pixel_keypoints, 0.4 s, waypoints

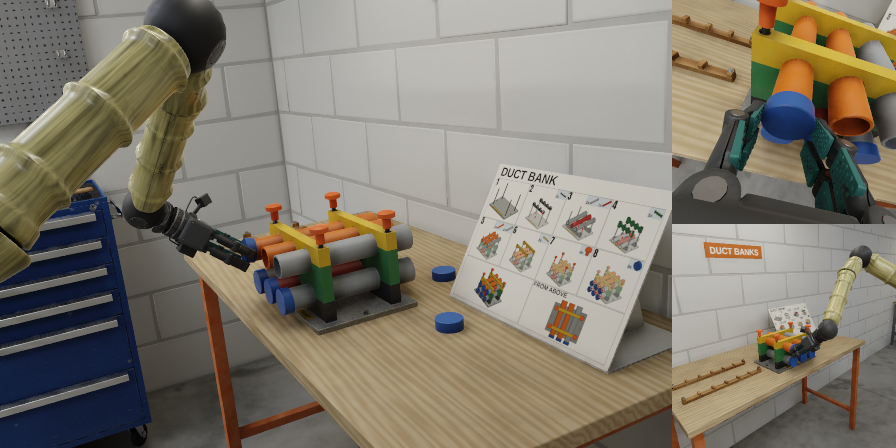R -210 68 1403, 77 44 46, 42 19 -89, 53. Base. Camera 526, -10 -96 -25

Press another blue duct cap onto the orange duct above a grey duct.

R356519502402542499411552506 B500500501
